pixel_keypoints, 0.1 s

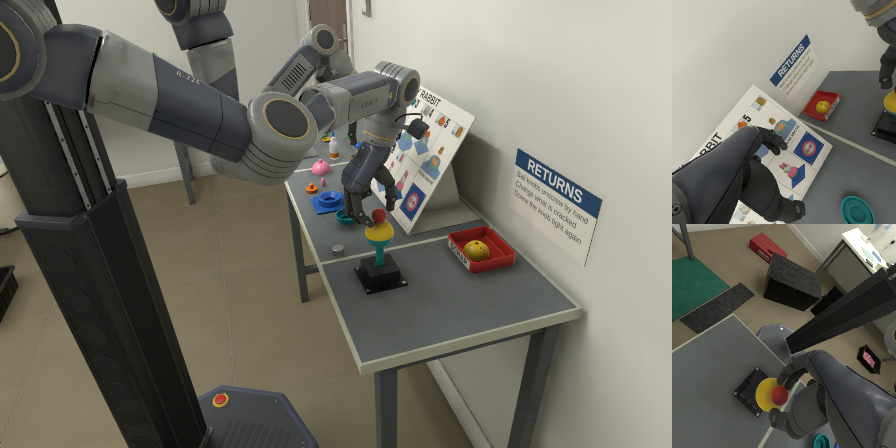R 81 -23 892, 34 73 59, -85 51 -14, 34, tips 15 22 124, 24 71 126, 6 71 126, -10 40 66, -21 39 59. L 86 -192 1068, 6 85 53, -98 -3 17, 74, tips 15 -2 124, 24 -91 125, 7 -91 125, -10 -40 66, -21 -39 59. Base. Camera 613, -7 -85 -53

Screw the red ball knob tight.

R520406500551472499530492500t500503501i500495500m500495500r500500500l500499499 L535295500515373501559373500t500501500i500500500m500500500l500500500 B500500500
